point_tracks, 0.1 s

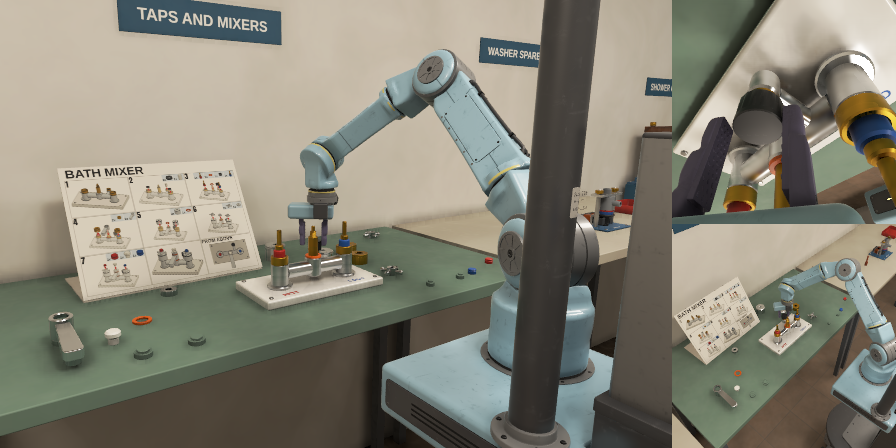R -34 38 1248, -1 98 21, 100 2 -4, 39. Base. Camera 397, 1 -98 -21
0: (320.8, 188.6, 1.223)
1: (308.1, 238.7, 1.249)
2: (332.9, 239.3, 1.247)
base: (0.000, 0.000, 0.000)

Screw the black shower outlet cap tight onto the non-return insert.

0: (321.1, 188.7, 1.222)
1: (316.5, 238.9, 1.248)
2: (324.9, 239.1, 1.248)
